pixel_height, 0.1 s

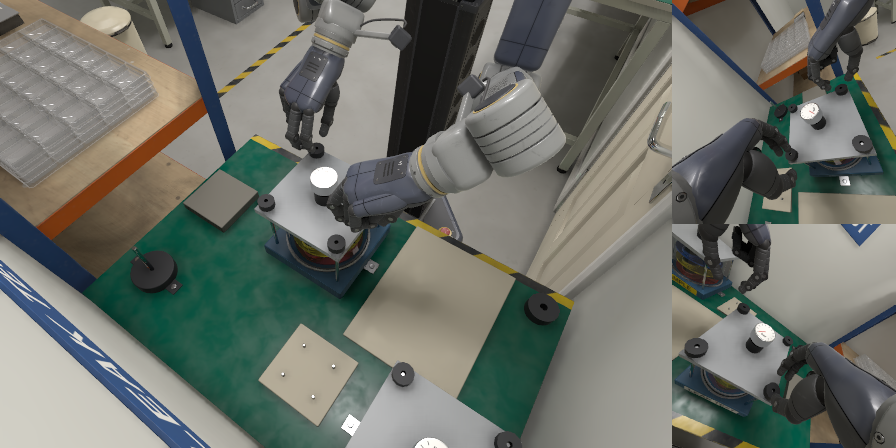R -42 500 501, -4 100 -5, -60 -7 -80, 28, tips 16 27 123, 23 71 125, 6 71 125, -10 40 65, -21 39 58. L 38 468 315, -6 100 1, 98 6 -19, 28, tips 16 -28 123, 23 -70 125, 6 -71 125, -10 -40 65, -22 -39 58. Base. Camera 691, -1 84 54, 100 2 0

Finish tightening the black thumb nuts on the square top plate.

R315136190500482500510t500492501i500503501m500503501r500500501l500500501 L388212228501482498511t499508501i500496500m500498501r500500501l500500501 B500500500
